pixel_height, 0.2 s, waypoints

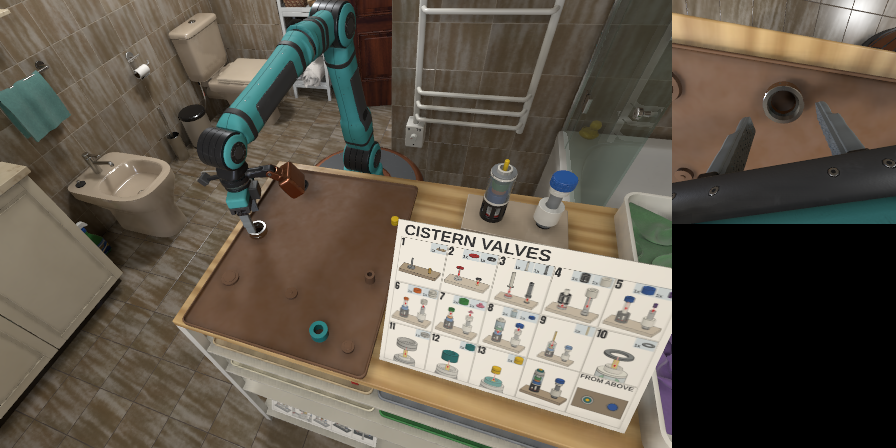R -295 673 645, 1 100 0, -5 0 100, 68. Base. Camera 737, -8 74 66, 99 11 0

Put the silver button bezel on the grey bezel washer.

R251217063500500501500 B500500500
